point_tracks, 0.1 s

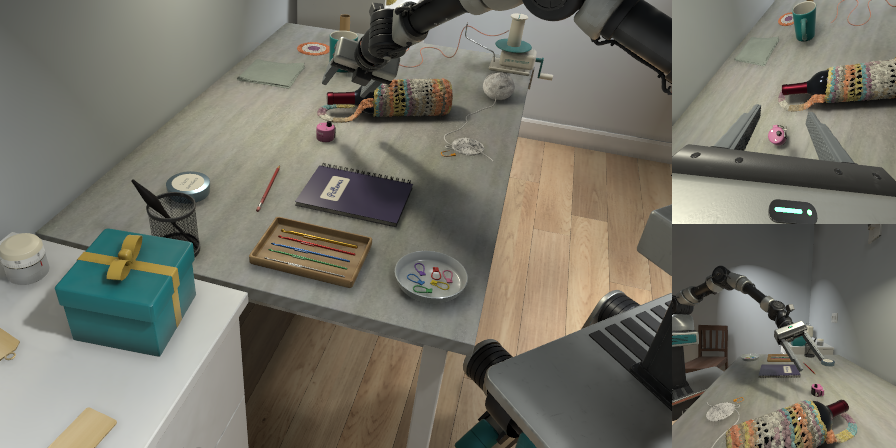R 22 -310 1430, -27 13 95, 94 26 23, 80. Camera 728, 4 -81 -59
0: (361.3, 63.9, 1.316)
1: (323.6, 76.5, 1.419)
2: (365.4, 90.3, 1.442)

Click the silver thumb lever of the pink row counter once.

done
